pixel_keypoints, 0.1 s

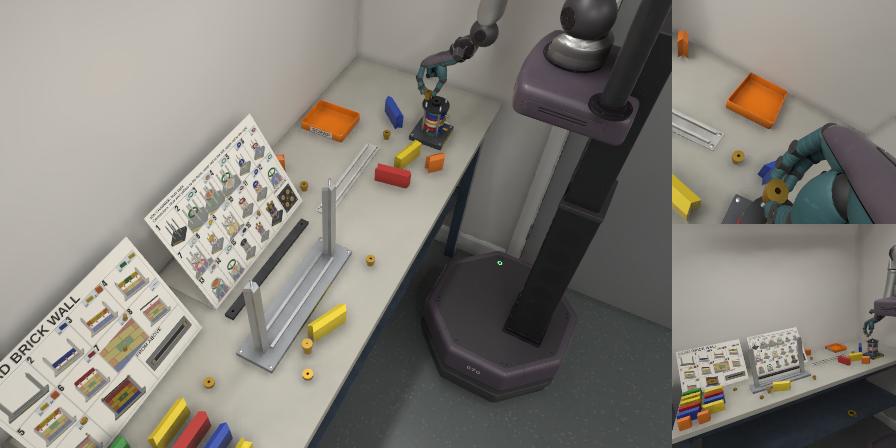R 276 -398 1762, -11 77 63, -86 -39 33, 16, tips 16 29 124, 24 60 125, 6 58 125, -11 43 56, -22 42 51. Base. Camera 1258, 0 -65 -76

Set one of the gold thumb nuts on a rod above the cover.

R599244501594302502588299499t504520494i497485494m500494497r500500500l501499501 B500500500
